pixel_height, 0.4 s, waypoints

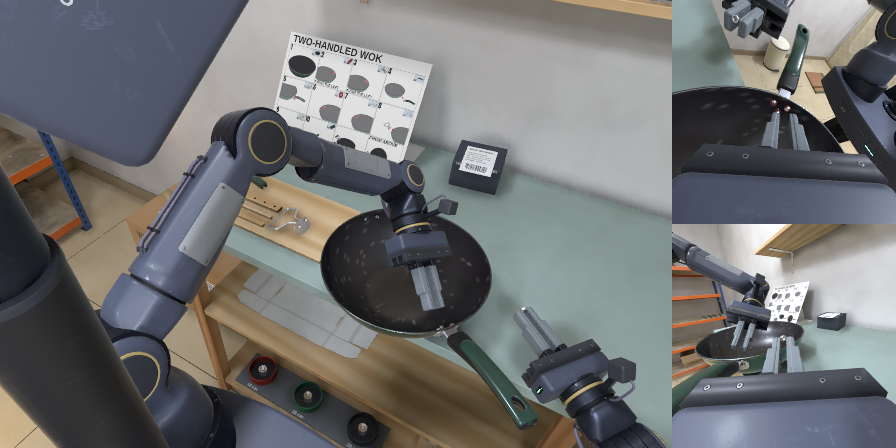R 304 612 454, -36 -7 93, 93 0 36, 7. L 168 646 512, 22 54 -82, -82 -35 -45, 13. Base. Camera 746, 0 67 74, 100 0 0

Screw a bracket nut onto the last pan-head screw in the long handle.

R512336087500500500497 L430313071500500500500 B500500500
